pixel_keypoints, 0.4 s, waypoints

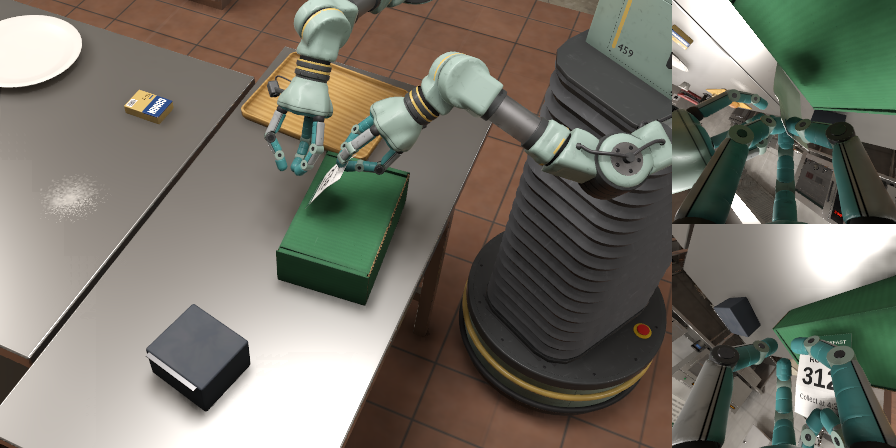R -74 -102 1340, -22 95 22, 94 15 30, 18, tips 0 -17 146, 15 9 147, -15 9 146. L 14 -109 1320, -75 49 44, 64 71 29, 0, tips 0 11 144, 6 0 145, -5 0 145. Base. Camera 2019, 3 -64 -77

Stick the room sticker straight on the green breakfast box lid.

R486330515463430516487436505t500500500i500500500m500499500 L577390525526449526517434524t500489494i481508487m519508487 B500500500
